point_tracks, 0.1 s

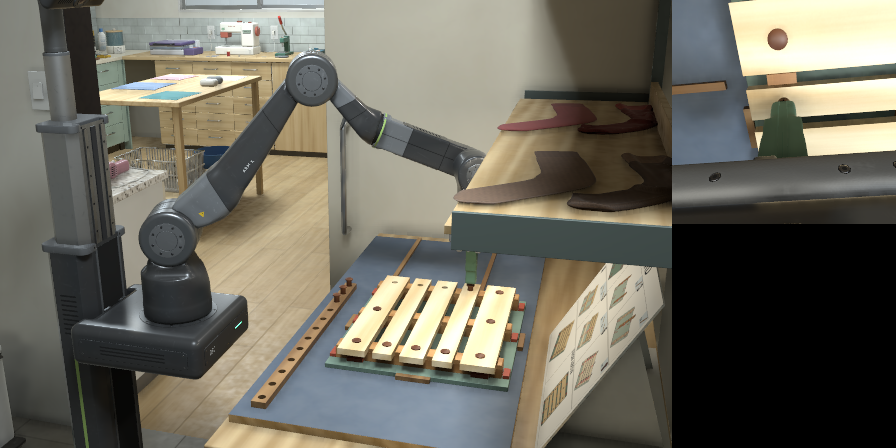R 277 109 1619, 2 95 30, -30 29 -91, 0. Base. Camera 685, -2 -95 -30
0: (471.9, 220.4, 1.583)
1: (470.8, 274.4, 1.629)
2: (469.3, 277.9, 1.610)
base: (0.000, 0.000, 0.000)

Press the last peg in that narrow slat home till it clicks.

0: (471.6, 225.4, 1.586)
1: (470.4, 279.1, 1.632)
2: (469.0, 282.7, 1.614)
